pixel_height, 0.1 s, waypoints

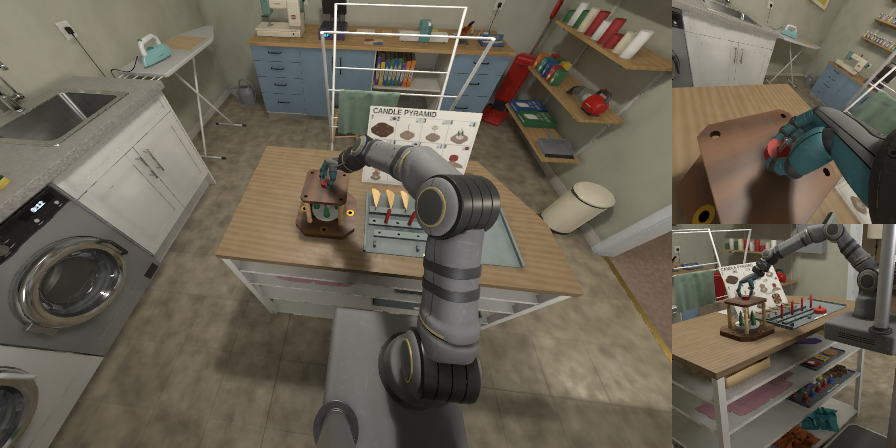R -34 532 552, -32 94 -15, -41 0 91, 23, tips 12 21 104, 20 55 105, 5 57 105. Base. Camera 709, 0 81 58, 100 0 0

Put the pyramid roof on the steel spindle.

R325183169500500500485t502522493i498489497m500491497 B500500500
